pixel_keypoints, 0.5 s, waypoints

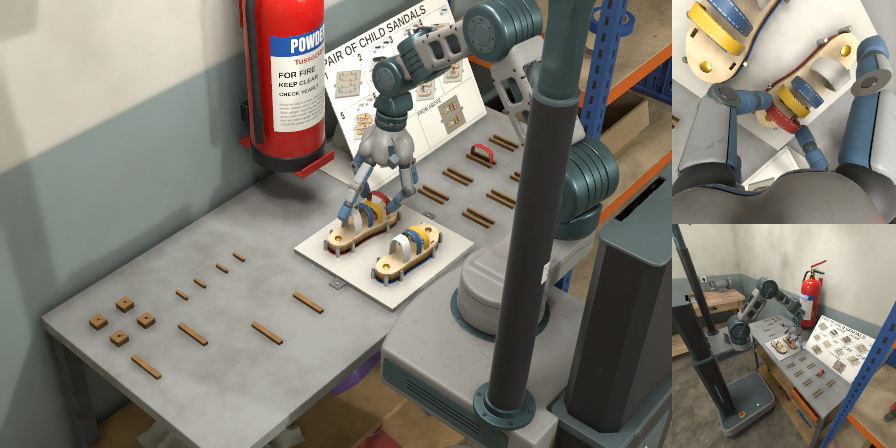R 85 -52 1938, -10 84 54, -74 -42 52, 47, tips 0 -32 157, 107 0 151, 0 34 157, -107 0 150. Base. Camera 1263, 0 -77 -63

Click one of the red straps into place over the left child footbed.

R552387504552475507532457502t500504499i500500500m500493497r500500500 B500500500
